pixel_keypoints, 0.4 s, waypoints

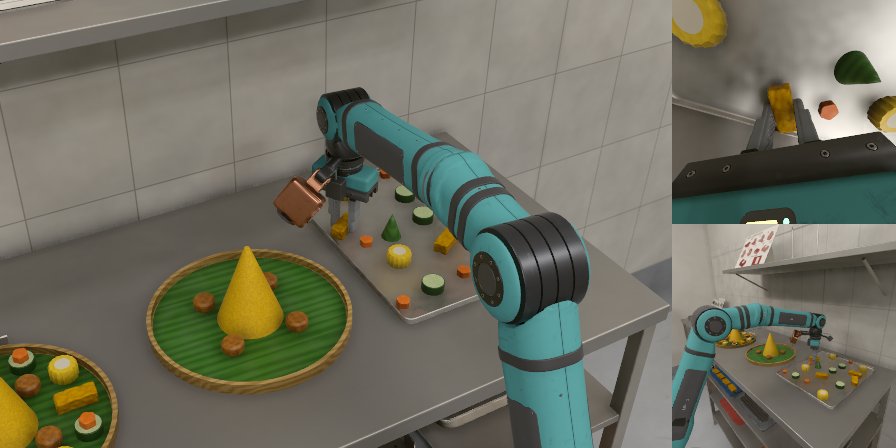R 15 -3 1714, -1 81 58, 89 28 -37, 25. Base. Camera 1023, 2 -81 -58

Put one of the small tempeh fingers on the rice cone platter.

R486381474476462476495473475 B500500500
